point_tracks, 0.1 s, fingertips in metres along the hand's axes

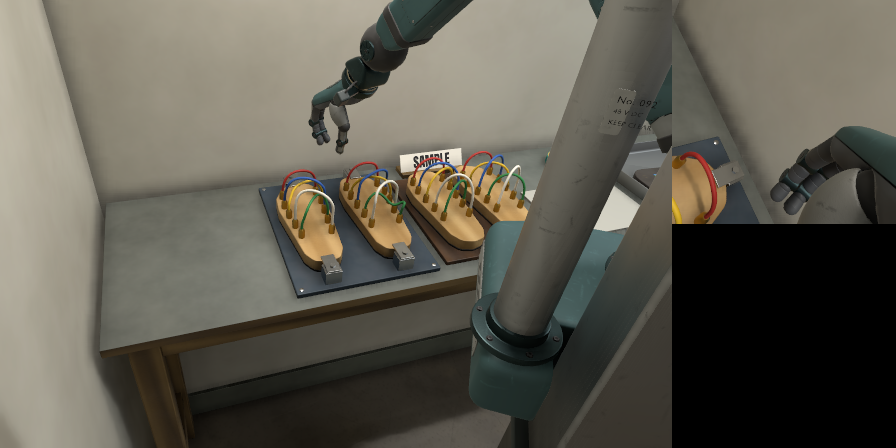R -10 -159 975, 1 79 61, -67 -45 59, 34, tips 15 23 125, 21 72 125, 4 72 125. Base. Camera 612, 6 -79 -61
0: (329.0, 81.6, 0.902)
1: (339.3, 146.3, 0.959)
2: (320.8, 136.4, 0.991)
3 thumb: (0.015, 0.023, 0.125)
4 index: (0.021, 0.072, 0.125)
5 middle: (0.004, 0.072, 0.125)
base: (0.000, 0.000, 0.000)

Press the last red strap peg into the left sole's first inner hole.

0: (333.5, 64.5, 0.882)
1: (356.4, 132.8, 0.920)
2: (326.6, 124.5, 0.972)
3 thumb: (0.015, 0.009, 0.124)
4 index: (0.021, 0.084, 0.125)
5 middle: (0.004, 0.084, 0.125)
